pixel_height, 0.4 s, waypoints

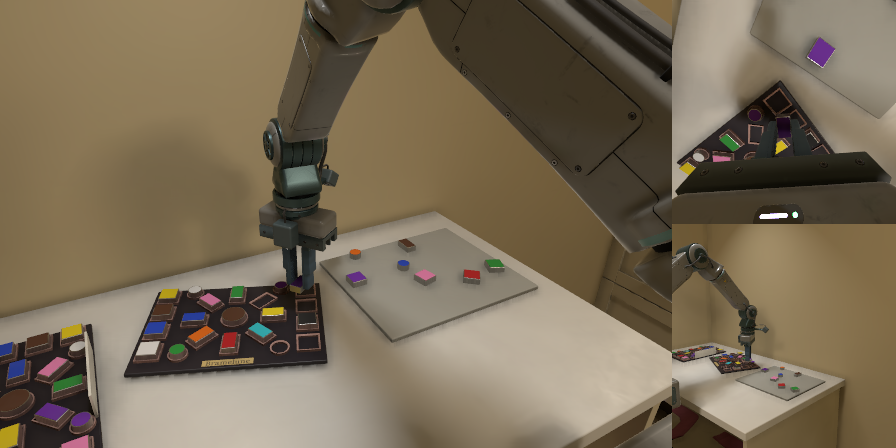R -61 415 638, -1 100 -1, 89 0 -45, 19. Base. Camera 469, 0 45 89, 100 1 0

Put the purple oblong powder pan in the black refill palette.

R264283044500524500496 B500500501
